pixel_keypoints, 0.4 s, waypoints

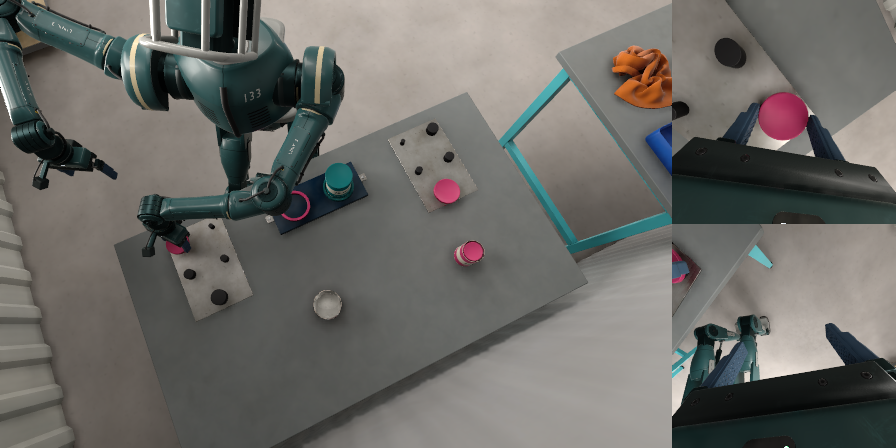R -670 -139 1046, 0 26 97, -100 -8 2, 110. L -474 55 1133, -10 43 90, -89 -44 11, 67. Base. Camera 1146, 0 -26 -97

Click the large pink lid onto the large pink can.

L328500492329516493351534494
